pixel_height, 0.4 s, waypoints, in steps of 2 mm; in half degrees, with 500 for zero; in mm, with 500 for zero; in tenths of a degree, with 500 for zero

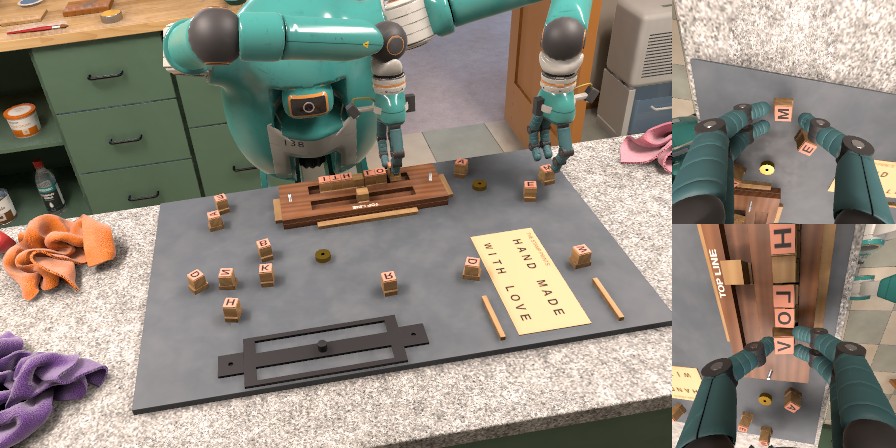R 52 678 1097, 0 99 -14, -17 14 98, 17, tips 0 -18 145, 12 17 146, -12 17 146. L 347 680 1077, 1 100 0, 25 -1 -97, 31, tips 0 25 145, 12 -23 146, -12 -23 146. Base. Camera 1605, -5 60 80, 100 9 0

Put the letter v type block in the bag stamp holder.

R392164460505500500485t500508498i500492498m500494498 L547161458500499500500t500500500i500500500m500500500 B500500500
